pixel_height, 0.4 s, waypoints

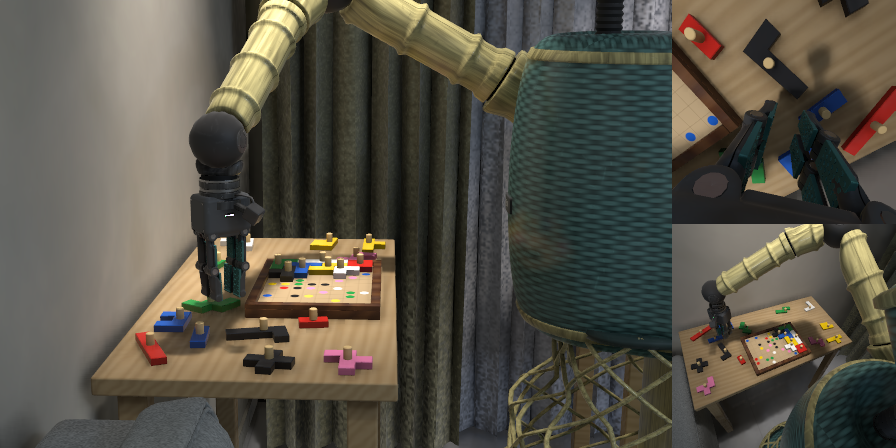R -179 425 1444, 1 100 0, -82 1 -58, 28. Camera 502, 0 22 98, 100 0 0

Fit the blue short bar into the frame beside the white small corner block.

R198302061500477501500
